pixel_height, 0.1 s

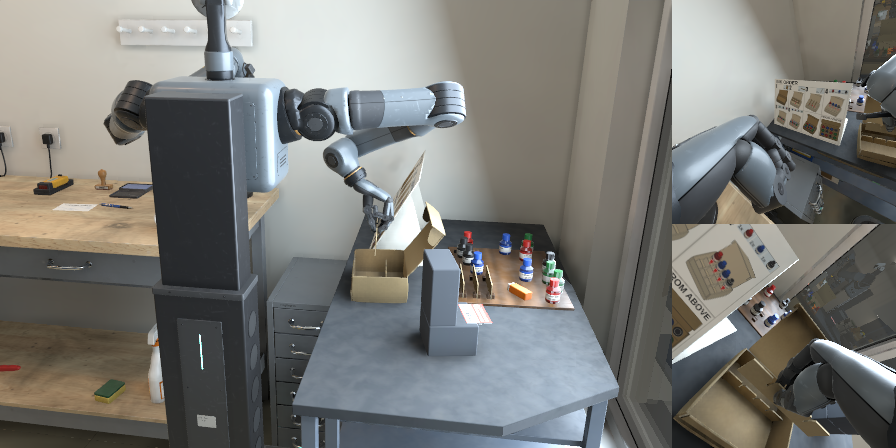R 113 557 1580, -2 98 -21, 100 0 -6, 0, tips 16 39 124, 24 54 125, 6 55 125, -13 41 62. L -187 328 1803, 14 95 -29, -74 -9 -67, 0, tips 24 -44 80, 23 -47 124, 6 -44 75, -13 -40 67. Base. Camera 723, 0 33 94, 100 0 0

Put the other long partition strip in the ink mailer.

R370239131500500500500t501506498i500497499m500498499r500500500 L271127396500500500500t500500500i500500500m500500500r500500500 B500500500
